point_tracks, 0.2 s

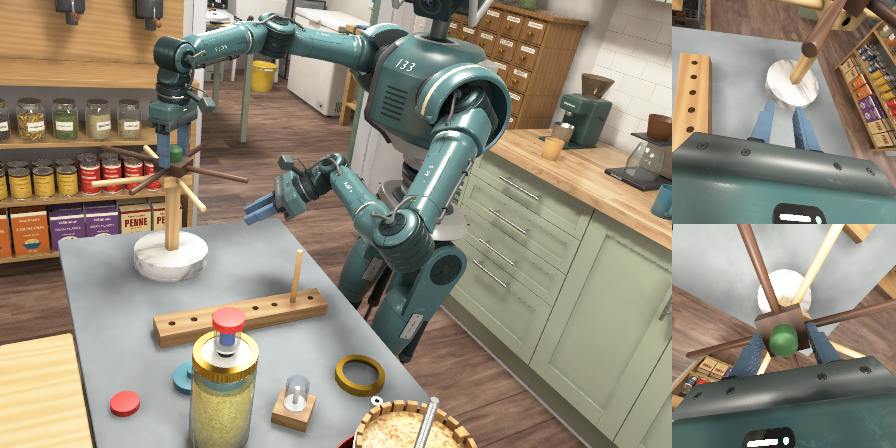R -339 -141 1141, -15 87 46, -27 41 -87, 60. L -185 -21 1182, -89 43 16, -13 -56 82, 27. Base. Camera 1518, 16 -87 -46
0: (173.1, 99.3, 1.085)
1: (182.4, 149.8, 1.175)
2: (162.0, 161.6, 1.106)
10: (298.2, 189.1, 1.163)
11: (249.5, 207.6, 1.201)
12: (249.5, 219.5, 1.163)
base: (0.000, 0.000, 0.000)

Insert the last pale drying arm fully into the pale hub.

0: (173.2, 97.6, 1.084)
1: (183.2, 149.7, 1.168)
2: (161.5, 158.6, 1.110)
10: (299.7, 185.0, 1.135)
11: (254.8, 210.5, 1.181)
12: (255.6, 222.8, 1.144)
